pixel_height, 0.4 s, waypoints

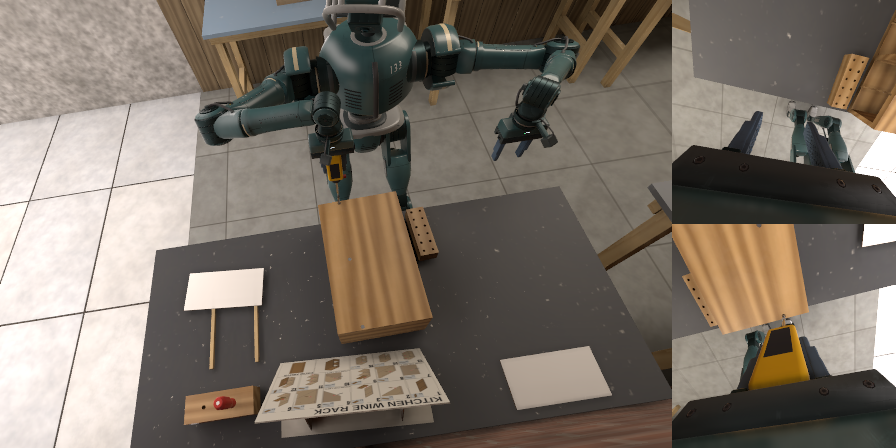R -68 770 605, 0 100 -1, -99 0 -12, 42. L 417 792 638, -2 100 -1, -99 -2 -14, 58. Base. Camera 1105, -7 87 48, 100 8 0

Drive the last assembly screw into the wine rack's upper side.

R334169323500500500490 L506153314
